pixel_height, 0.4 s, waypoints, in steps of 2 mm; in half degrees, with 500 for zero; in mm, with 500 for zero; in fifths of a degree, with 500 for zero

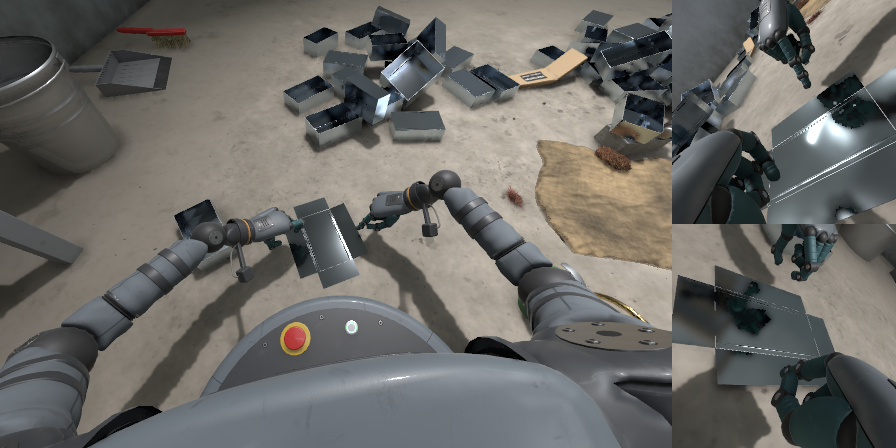R 125 599 334, 1 100 0, -98 1 22, 0, tips 33 78 95, 28 107 124, 5 40 64, -10 37 58, -22 37 54. L -129 600 303, 17 96 21, -82 26 -52, 28, tips 16 -16 110, 17 -74 107, 6 -44 74, -10 -40 66, -21 -39 60. Head -10 60. Camera 643, 0 87 50, 100 0 0

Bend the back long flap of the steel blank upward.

R379227018501500501500t500501501i501504498m500500501r500500500l501500500 L290237016502500496499t500498497i500499500m500499500r500500501l500500500 E497499
